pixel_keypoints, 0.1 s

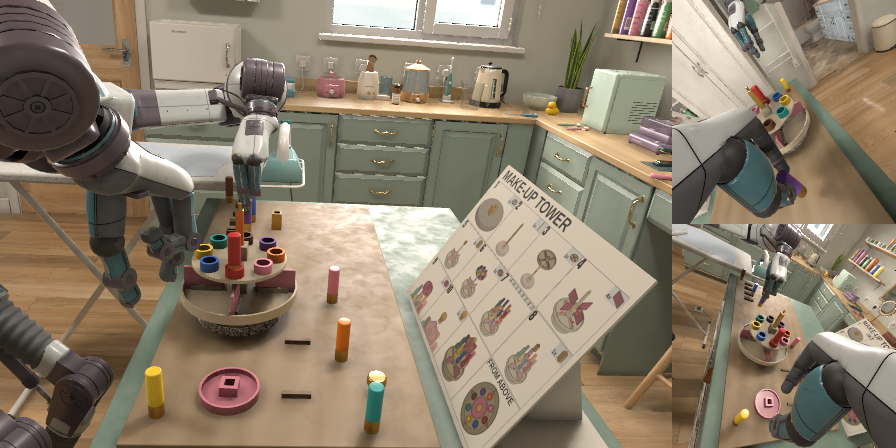R -198 56 552, -7 92 39, 44 -32 84, 20, tips 21 30 154, 23 86 155, 9 55 93. L -174 -43 1020, -7 93 35, -10 -36 93, 5, tips 21 -40 153, 24 -74 155, 9 -56 79. Camera 1343, 7 -92 -39

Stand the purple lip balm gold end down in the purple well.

R306416499300588500328566500t500500499i500500500m500500500 L417365439417459440417463444t501491497i501509497m500500500
